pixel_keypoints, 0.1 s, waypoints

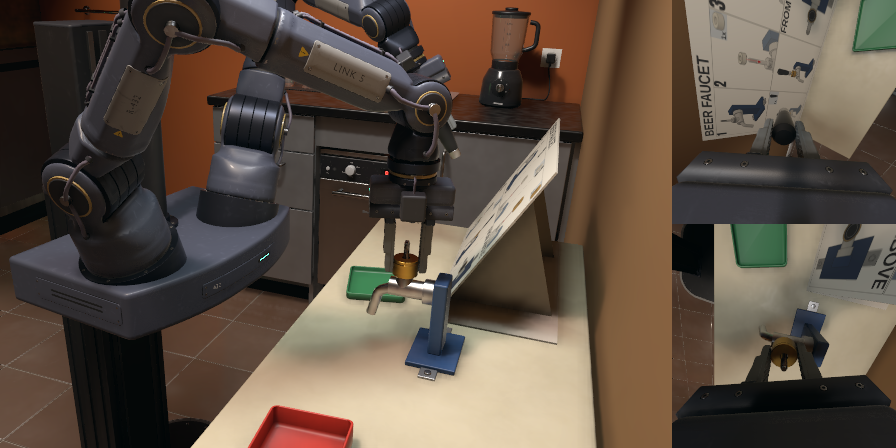R 98 54 858, -3 93 36, 100 4 -2, 35. L 198 -182 1147, 49 85 22, -85 40 33, 30. Base. Camera 491, 3 -93 -36

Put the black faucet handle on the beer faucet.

R575433500556547516582562484 L574269501594363499614347502 B500500500
